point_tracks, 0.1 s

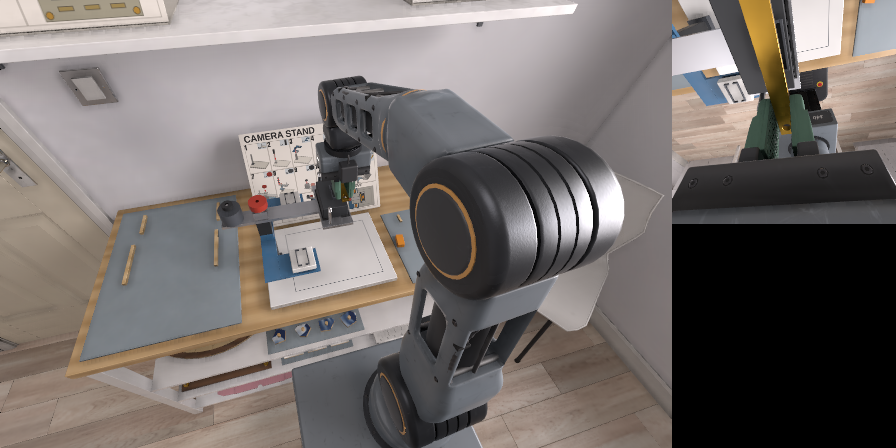R 14 -75 604, 1 65 76, 97 -19 15, 15. Base. Head -15 50. Camera 737, 0 -64 -77
0: (342.3, 137.9, 0.512)
1: (333.5, 188.8, 0.601)
2: (349.6, 186.0, 0.606)
base: (0.000, 0.000, 0.000)
head: (-0.261, 0.872)

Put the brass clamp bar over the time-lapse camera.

0: (330.8, 142.3, 0.515)
1: (326.9, 191.6, 0.606)
2: (336.0, 190.1, 0.609)
head: (-0.260, 0.872)
